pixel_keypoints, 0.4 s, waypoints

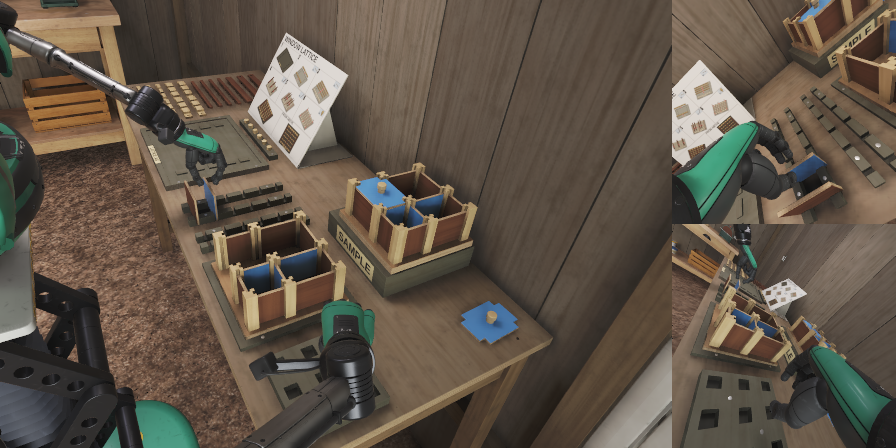R -5 188 725, -5 53 85, 3 -85 53, 19, tips 15 23 125, 15 71 125, 6 43 74, -10 41 66, -21 39 59. L -308 -107 1092, -6 79 61, -89 24 -40, 18, tips 15 -30 125, 24 -63 125, 6 -63 126, -10 -40 66, -21 -39 60. Base. Camera 703, 6 -79 -61

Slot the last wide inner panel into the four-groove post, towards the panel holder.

R500634500496694498497654502t500500500i500500500m500500500l500500499 L367379517365446517381442517t500500500i500500500m500500500r500500500l500500499 B500500500
